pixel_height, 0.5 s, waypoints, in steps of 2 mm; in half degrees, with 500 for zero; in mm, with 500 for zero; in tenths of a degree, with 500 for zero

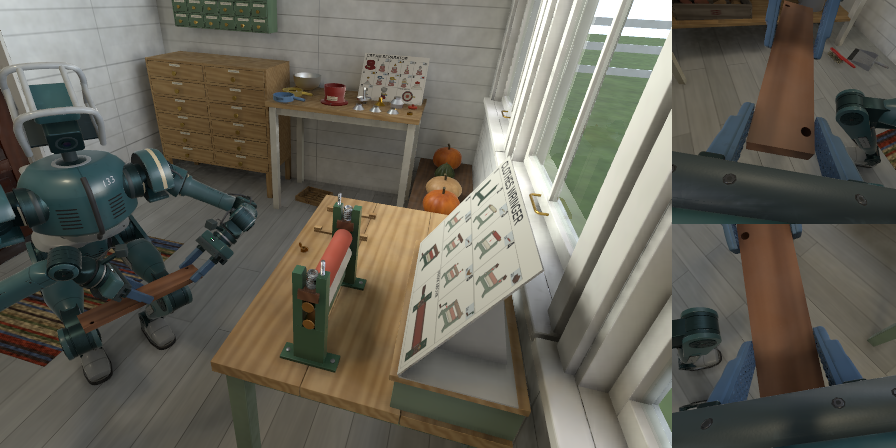R -477 697 775, 47 77 44, 70 -1 -72, 58. L -383 694 865, -63 50 -60, -69 1 72, 58. Base. Camera 1360, 2 51 86, 100 -4 0

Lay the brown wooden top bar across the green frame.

R141292332500500501490 L191268336499499501512 B500500500
